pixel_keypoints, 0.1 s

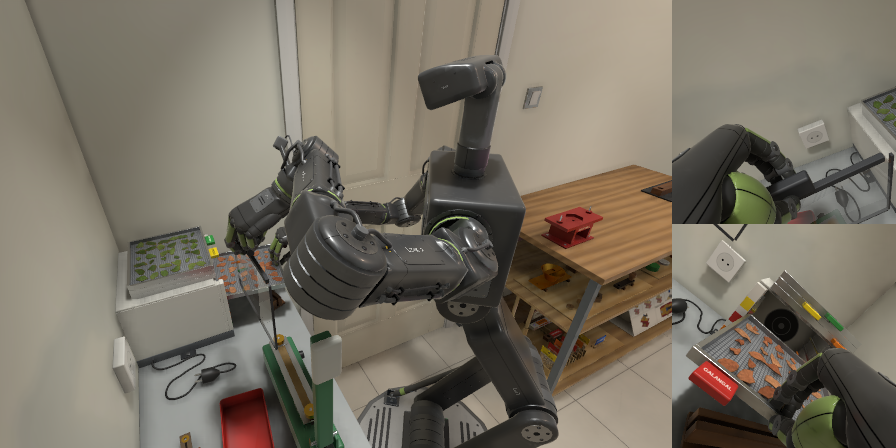R -174 115 1149, -42 84 34, -82 -19 -55, 0, tips 16 40 123, 24 55 126, 7 54 125, -10 43 56, -22 42 51. L -173 41 731, -21 73 65, 85 -20 49, 7, tips 15 -37 123, 24 -59 124, 6 -59 125, -10 -43 56, -22 -42 51. Base. Camera 814, -1 -86 -51

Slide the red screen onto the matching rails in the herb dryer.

R450506497438555497432554496t507542473i494473485m497475482r500500500l501500500 L416459499416527497407531502t502484494i499507498m499508496r500501500l500500500 B500500500
